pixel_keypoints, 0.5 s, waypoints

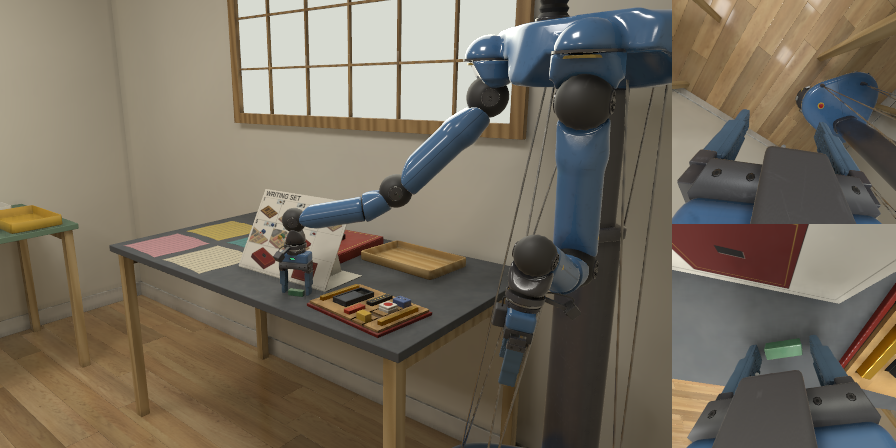R -123 205 1782, 2 97 25, 94 7 -32, 70. L 326 268 1080, -13 95 29, 28 -25 93, 94. Base. Camera 654, -2 -97 -25

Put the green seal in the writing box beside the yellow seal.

R459541500453594496467597503 L684623501669689500669730500
